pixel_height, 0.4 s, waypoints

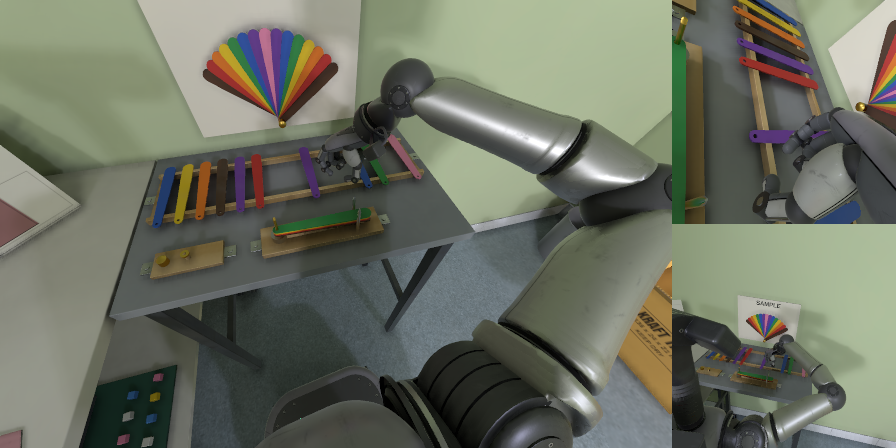R 5 324 366, -1 100 -10, -86 4 52, 15, tips 14 20 91, 14 59 92, 6 36 62, -8 34 55. Base. Camera 389, 0 79 61, 100 0 0

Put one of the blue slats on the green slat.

R357163050508430503501t500500500i500500500m500500501r500500500 B500500500
